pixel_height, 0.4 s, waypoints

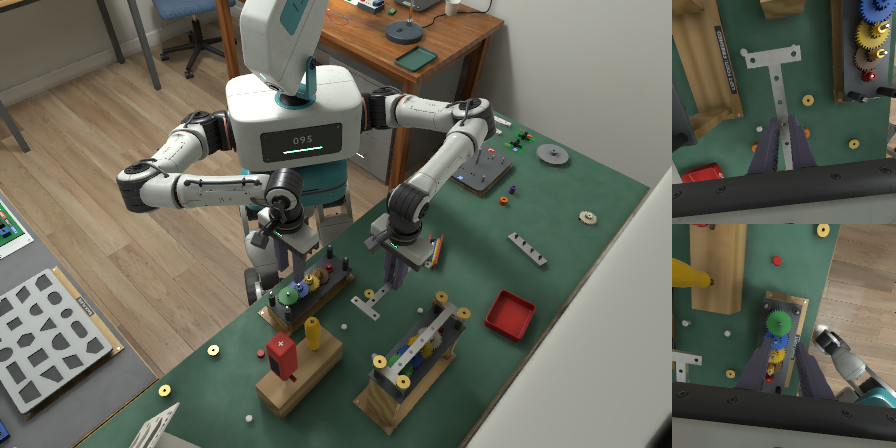R -85 886 621, -1 100 0, -75 0 66, 38. L 146 911 616, 0 100 0, -73 0 69, 16. Base. Camera 1029, 1 76 65, 100 -2 0

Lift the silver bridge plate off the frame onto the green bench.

R316260126500504499500 L394296050500500499485 B500500500
